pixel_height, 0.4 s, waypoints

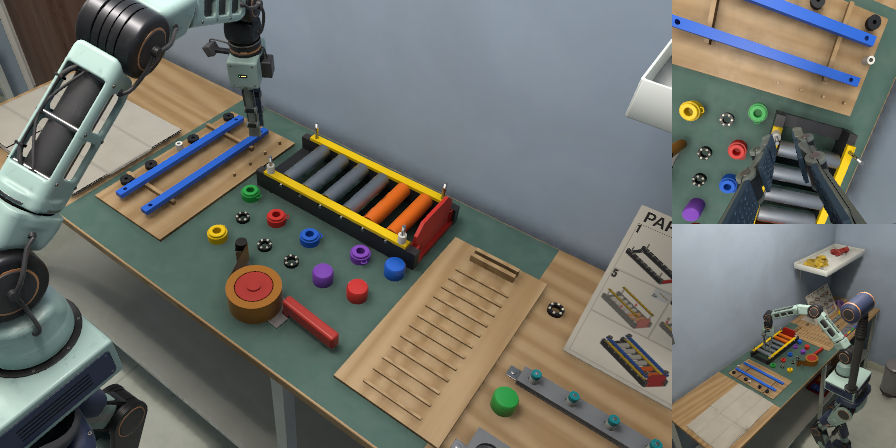R -159 741 1064, 3 100 7, 10 -8 99, 25. Base. Camera 924, 2 70 71, 100 -2 0

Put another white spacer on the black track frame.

R245100211508468493500 B500500500
